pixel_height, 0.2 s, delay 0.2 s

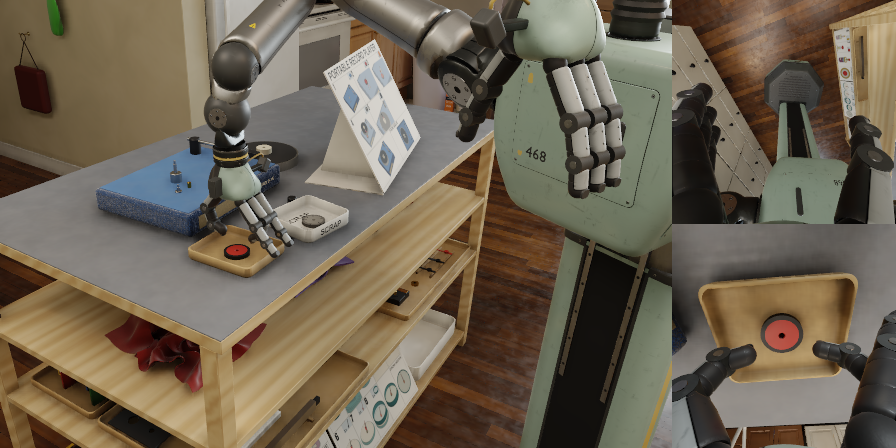R -164 535 995, 3 100 -1, 88 -3 -48, 50, tips 0 -34 130, 23 95 135, 0 33 132, -23 96 135. L 184 193 548, 0 100 0, -58 0 82, 126, tips 0 76 145, 23 -74 147, 0 -74 147, -23 -74 147. Camera 573, 1 45 89, 100 -3 0

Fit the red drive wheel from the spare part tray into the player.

R236250010500502500490t500507499i500507494m500495499r500507494 L524148379500500500500
